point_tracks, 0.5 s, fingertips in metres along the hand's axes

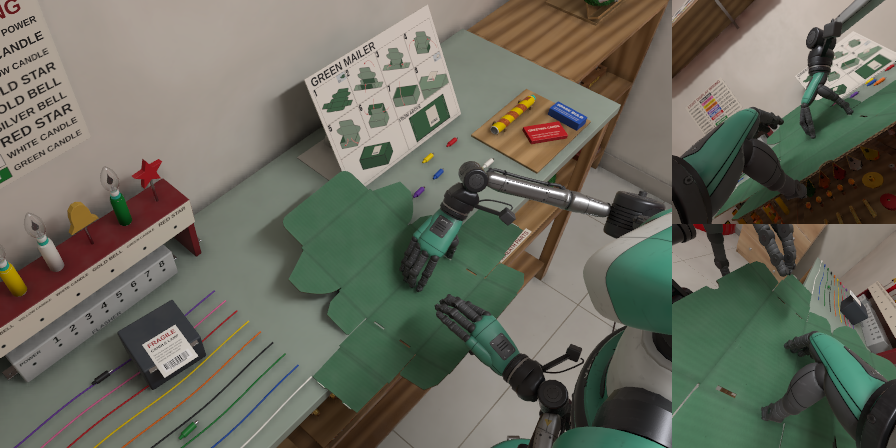R 210 97 1390, -2 65 76, -68 55 -49, 96, tips 15 -10 123, 21 105 124, 4 107 125, -13 107 122, -28 104 102. L 242 196 1249, -47 -1 88, 44 87 24, 96, tips 15 11 122, 21 -106 124, 4 -106 125, -13 -107 122, -28 -104 102. Base. Camera 1142, 0 -64 -76
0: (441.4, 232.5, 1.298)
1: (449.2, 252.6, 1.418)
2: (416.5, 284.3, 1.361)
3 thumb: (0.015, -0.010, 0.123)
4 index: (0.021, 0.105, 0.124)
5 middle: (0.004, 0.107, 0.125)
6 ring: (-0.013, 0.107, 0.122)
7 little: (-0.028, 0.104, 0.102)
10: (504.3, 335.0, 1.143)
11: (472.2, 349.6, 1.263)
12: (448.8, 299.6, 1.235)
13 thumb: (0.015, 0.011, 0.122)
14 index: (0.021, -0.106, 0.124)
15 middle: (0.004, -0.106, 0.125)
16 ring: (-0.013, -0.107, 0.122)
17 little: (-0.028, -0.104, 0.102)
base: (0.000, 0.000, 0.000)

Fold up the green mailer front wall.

0: (439.7, 236.4, 1.306)
1: (449.1, 255.2, 1.425)
2: (416.6, 287.7, 1.371)
3 thumb: (0.016, -0.008, 0.123)
4 index: (0.021, 0.106, 0.124)
5 middle: (0.004, 0.106, 0.127)
10: (488.4, 311.2, 1.125)
11: (458.0, 328.5, 1.243)
12: (435.2, 279.7, 1.221)
13 thumb: (0.016, 0.007, 0.124)
